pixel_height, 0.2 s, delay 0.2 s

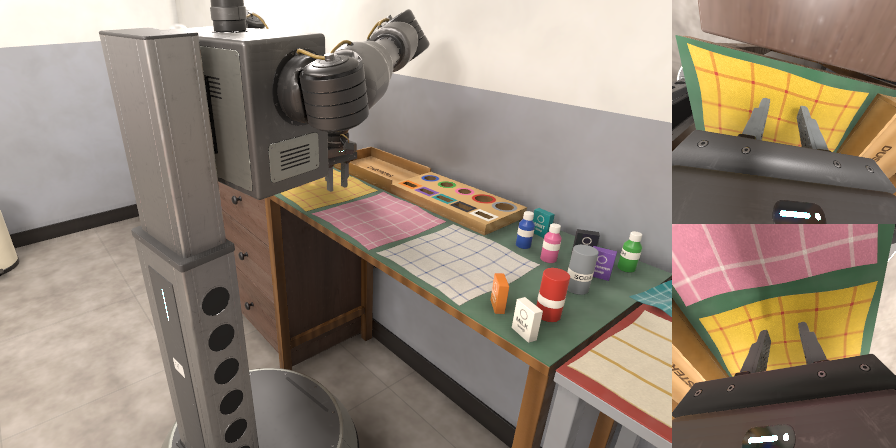R -5 509 1283, 0 100 0, -81 0 -59, 40. L -100 509 1424, 0 100 0, 81 0 59, 40. Base. Camera 547, -1 44 90, 100 2 0

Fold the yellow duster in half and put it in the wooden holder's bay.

R336191015500500500500 L306174016500500500500 B500500500
